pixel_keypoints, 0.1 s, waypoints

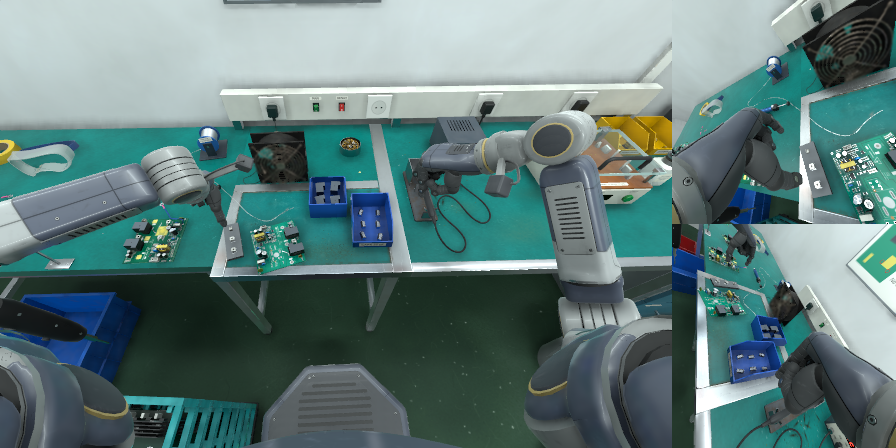R 185 -68 555, -11 51 85, -78 -57 24, 0, tips 21 44 80, 17 46 124, 6 43 74, -10 40 66, -22 39 60. L -277 -36 615, -1 59 81, 47 71 -51, 47, tips 15 -5 124, 15 -90 126, 6 -43 75, -10 -40 66, -21 -40 59. Base. Head -2 54. Camera 604, 0 -58 -81

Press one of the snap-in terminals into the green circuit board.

R613387501590455500581447500t500500500i499502500m500500501r500500501l500500501 L368445550390507552386485533t500484500i500512500m500499501r501500500l500500500 B500500500 E501500
